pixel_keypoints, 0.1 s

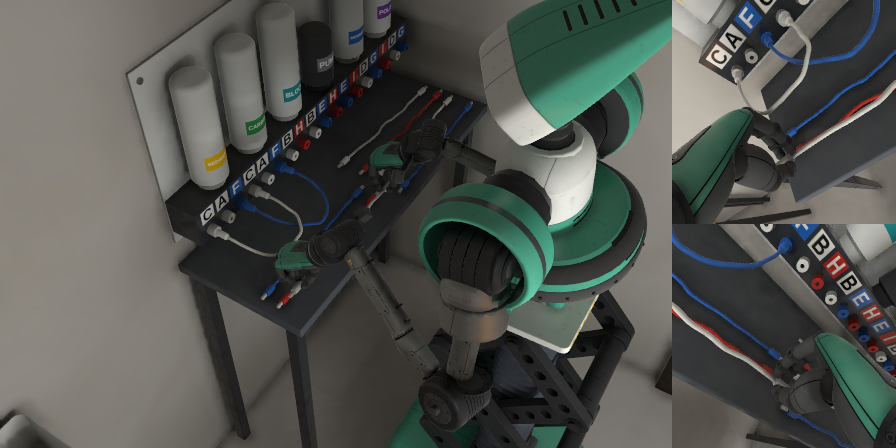R 112 -86 1672, 7 60 80, -83 -41 39, 6, tips 15 37 124, 24 57 126, 6 58 126, -10 41 57, -22 41 52. L -73 117 1492, -4 73 68, 83 40 -39, 6, tips 15 -36 124, 24 -57 125, 6 -59 124, -10 -41 57, -21 -40 52. Base. Camera 1241, -3 -68 -73

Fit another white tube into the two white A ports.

R548387498553444499545440497t502522491i498490496m499488494r500501499l500500500 L465521498469587499460581497t502481493i498510496m501508496r499499499l500499499 B500500500
